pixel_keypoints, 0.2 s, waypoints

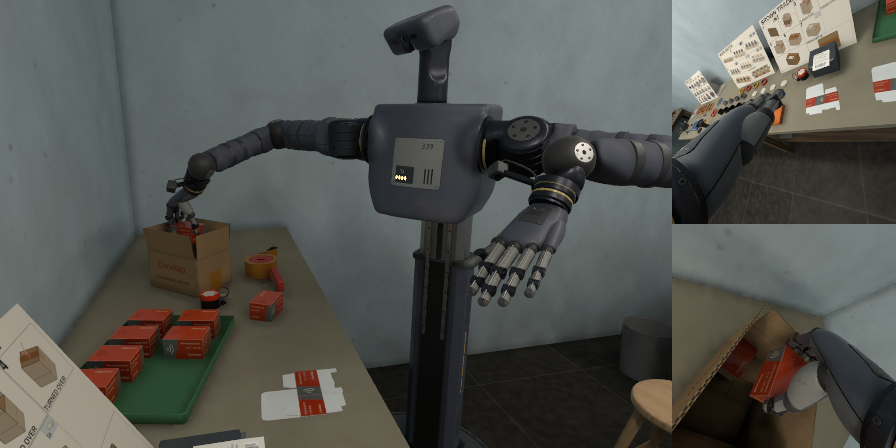R -454 13 1334, 8 91 40, -89 -12 44, 79, tips 16 1 125, 21 94 126, 4 95 125, -13 95 122, -28 94 107. L 258 102 656, -5 98 21, 72 -11 69, 29, tips 56 -104 74, 27 -144 97, 5 -153 102, -17 -145 97, -40 -124 84. Base. Camera 1320, 1 -97 -25

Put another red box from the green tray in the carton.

R343461517362518519342513514t500517500i500490501m500498500r500497500 L684483500681595502665607498t500500500m500500500r500500500l500500501 B500500500
